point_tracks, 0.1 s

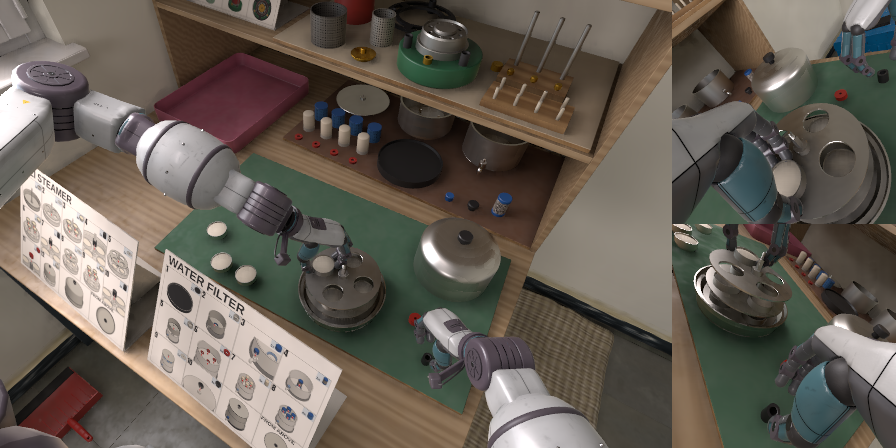R 208 277 884, -4 63 77, -19 -77 62, 38, tips 21 29 153, 34 87 154, 9 87 155. L -28 92 956, -4 62 78, -92 28 -26, 48, tips 22 -21 153, 34 -89 154, 9 -90 154. Base. Camera 926, 3 -63 -77
0: (443.3, 325.2, 0.792)
1: (434.2, 362.0, 0.867)
2: (425.3, 336.5, 0.902)
3: (0.021, 0.029, 0.153)
4: (0.034, 0.087, 0.154)
5: (0.009, 0.087, 0.155)
10: (323.8, 231.1, 0.863)
11: (309.7, 266.1, 0.947)
12: (336.3, 257.4, 0.965)
13: (0.022, -0.021, 0.153)
14: (0.034, -0.089, 0.154)
15: (0.009, -0.090, 0.154)
base: (0.000, 0.000, 0.000)

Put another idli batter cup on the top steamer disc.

0: (443.4, 325.2, 0.792)
1: (434.2, 362.0, 0.867)
2: (425.3, 336.5, 0.903)
3: (0.021, 0.028, 0.153)
5: (0.009, 0.088, 0.155)
10: (324.1, 231.0, 0.863)
11: (309.6, 266.2, 0.947)
12: (336.3, 257.6, 0.966)
14: (0.034, -0.090, 0.155)
15: (0.009, -0.091, 0.154)
